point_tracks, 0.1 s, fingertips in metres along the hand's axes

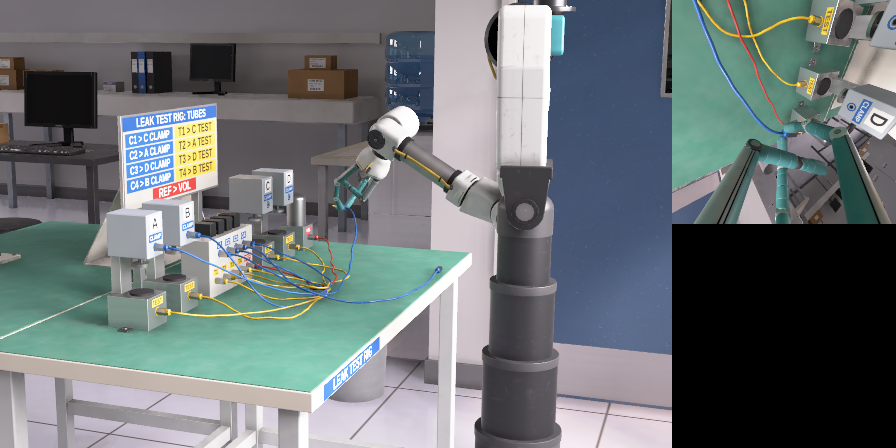R 22 -43 2539, -42 64 64, -48 -76 44, 36, tips 0 53 154, 9 1 198, -11 3 199. Base. Camera 562, 0 -98 -18
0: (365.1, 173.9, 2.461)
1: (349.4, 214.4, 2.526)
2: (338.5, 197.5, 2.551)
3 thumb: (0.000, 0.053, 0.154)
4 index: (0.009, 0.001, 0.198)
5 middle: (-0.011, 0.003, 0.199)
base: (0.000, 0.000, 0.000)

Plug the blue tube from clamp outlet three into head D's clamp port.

0: (357.1, 166.1, 2.474)
1: (336.2, 205.4, 2.531)
2: (326.4, 193.4, 2.544)
4 index: (0.000, -0.001, 0.195)
5 middle: (-0.002, 0.001, 0.196)
